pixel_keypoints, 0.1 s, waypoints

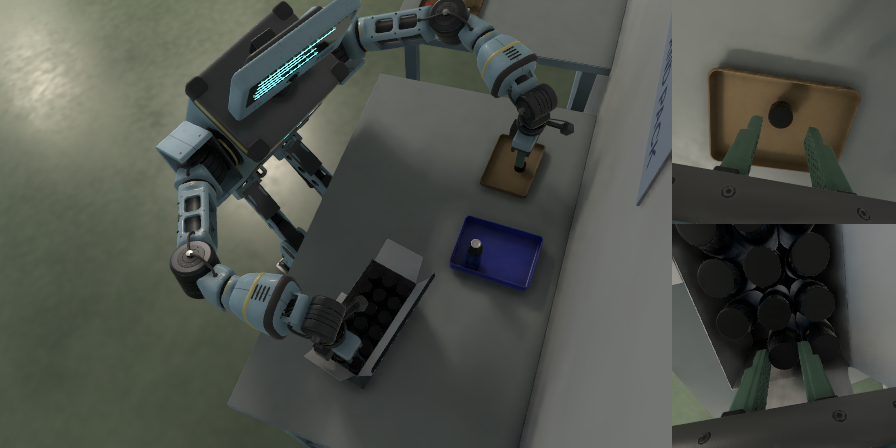R 9 279 1232, 16 48 86, 82 43 -39, 29. L 498 -182 1482, 15 48 86, -50 79 -35, 44. Base. Camera 2136, -14 -48 -86

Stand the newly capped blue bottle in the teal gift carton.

R494663503495680502511695504 L692354500681410500690383500 B500500500
